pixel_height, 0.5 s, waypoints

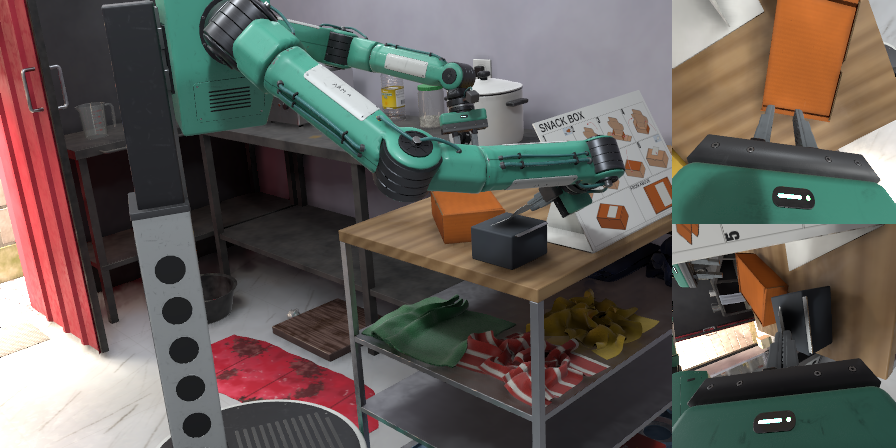R 358 497 1509, -39 57 72, 37 82 -45, 0. L 282 492 1883, 4 95 -32, -100 4 -2, 28. Base. Camera 629, -3 32 95, 100 10 0

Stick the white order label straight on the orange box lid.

R522173187500517500502 L467159137 B500500500
